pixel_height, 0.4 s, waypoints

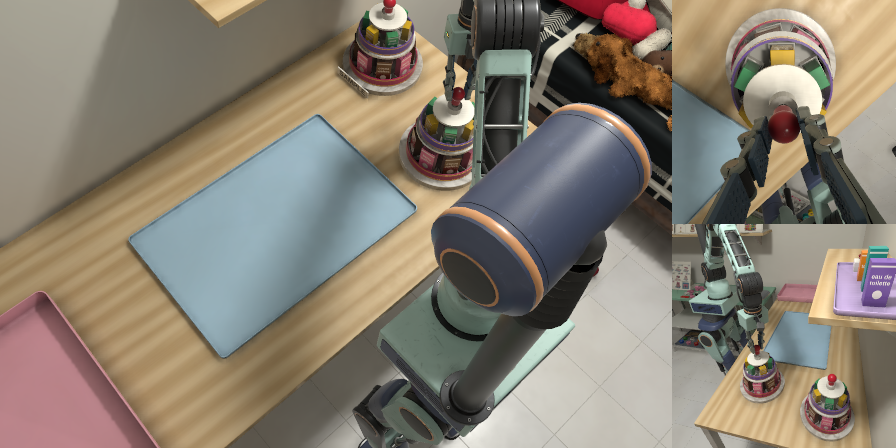R 295 1129 979, 1 99 -13, 100 1 10, 29. Base. Camera 1374, 2 87 49, 100 -2 0

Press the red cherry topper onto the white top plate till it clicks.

R456094229500500500487
